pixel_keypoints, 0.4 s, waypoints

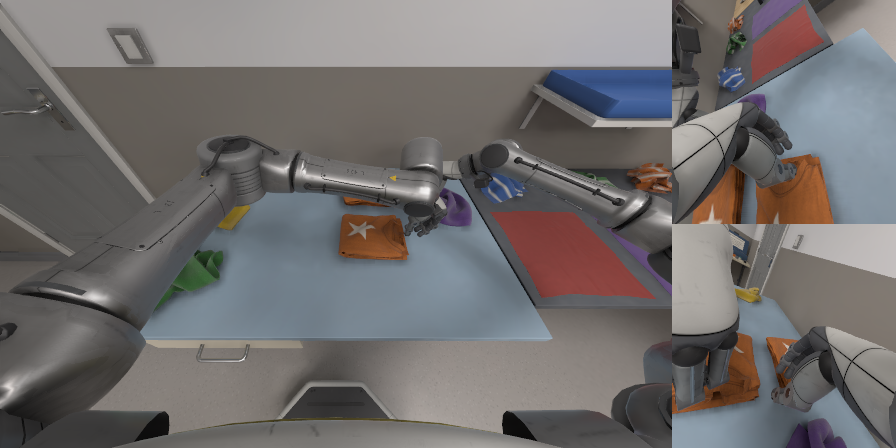R 248 -85 695, -26 64 72, -79 -57 22, 23, tips 15 31 134, 25 70 135, 7 70 135, -11 70 131. L 213 20 608, -25 65 72, -91 9 -41, 22, tips 15 -31 134, 25 -69 135, 6 -70 135, -11 -70 132. Base. Head 0 48. Camera 1340, 0 -67 -75

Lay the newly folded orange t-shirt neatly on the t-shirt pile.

R601410498586465496571451500t499497500i500503500m500504500r500504500 L601460502568510498582507504t500503500i500496500m500497500r500496500 B500500500
